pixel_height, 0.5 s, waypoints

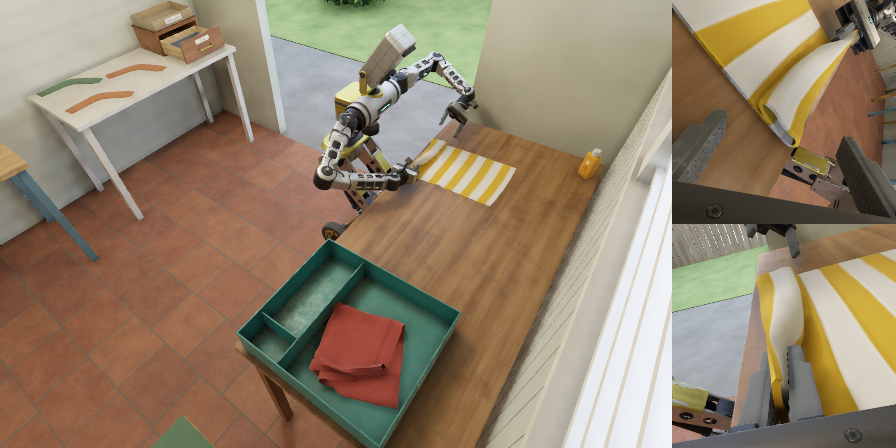R 302 1144 1369, 59 25 77, 79 0 -61, 8. L 495 1118 1611, -52 47 -71, -77 -62 15, 90. Base. Camera 1180, -4 74 67, 100 5 0

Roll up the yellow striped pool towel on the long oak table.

R414165036500500500499 L448128062454542436507 B500500500
